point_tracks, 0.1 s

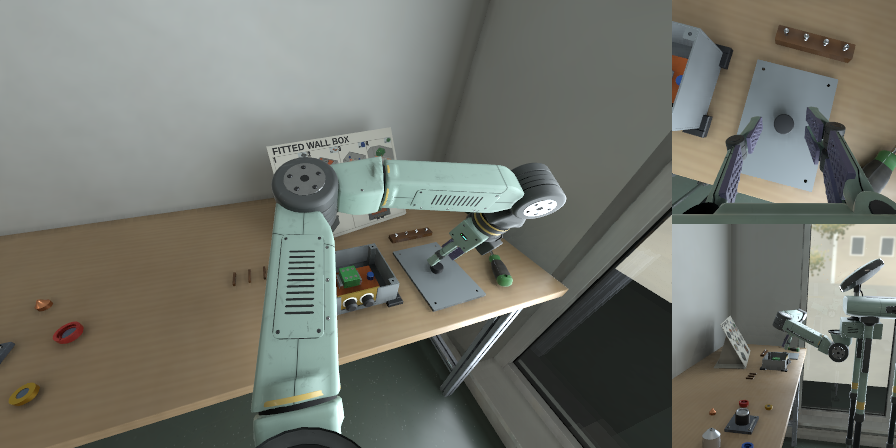R 266 76 588, -21 53 83, 86 -31 41, 55. Base. Head -16 37. Camera 490, 0 -79 -61
0: (475.8, 229.3, 0.489)
1: (431.8, 259.4, 0.572)
2: (452.0, 248.3, 0.603)
base: (0.000, 0.000, 0.000)
head: (-0.272, 0.652)

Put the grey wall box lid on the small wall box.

0: (474.8, 231.3, 0.492)
1: (431.3, 260.9, 0.575)
2: (451.5, 249.7, 0.606)
head: (-0.271, 0.652)
